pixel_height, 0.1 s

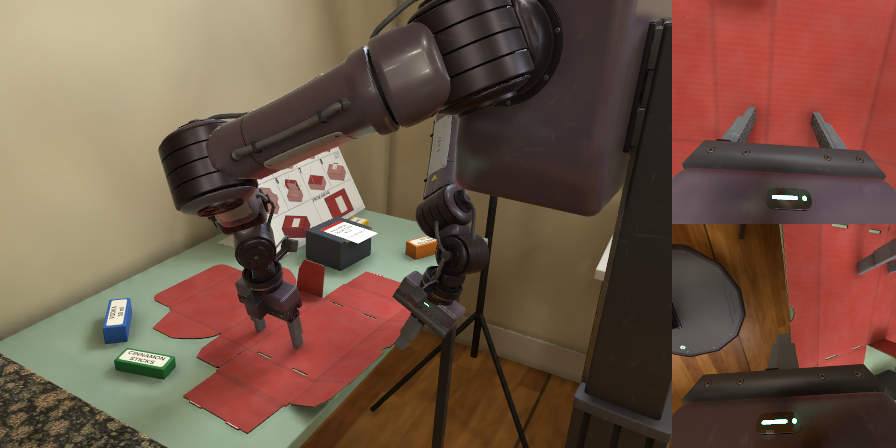R 129 601 895, -39 91 15, -74 -41 53, 0. L -98 615 938, 15 97 21, 81 0 -58, 80. Base. Camera 632, 1 39 92, 100 -1 0

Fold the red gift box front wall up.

R399334042499501499501 L278337005500501500500 B500500500
